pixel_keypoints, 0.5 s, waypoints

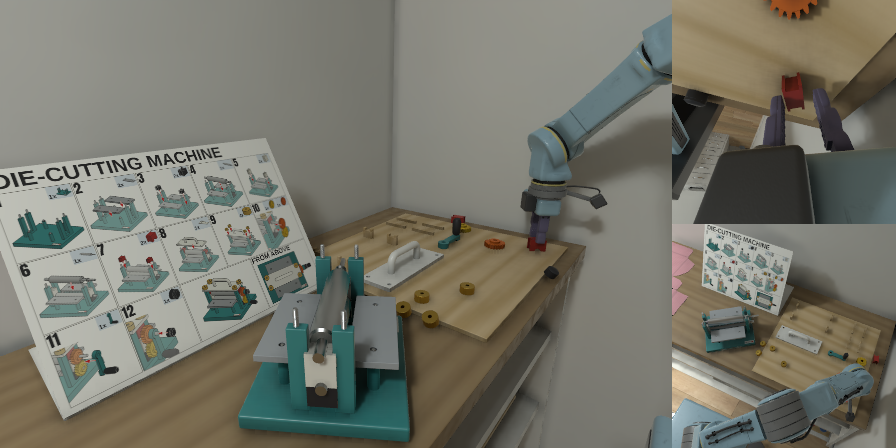R 432 27 808, 2 95 32, 15 -32 93, 29. Base. Camera 336, -3 -95 -32

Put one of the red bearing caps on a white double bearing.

R710437502703524511698515493 B500500500
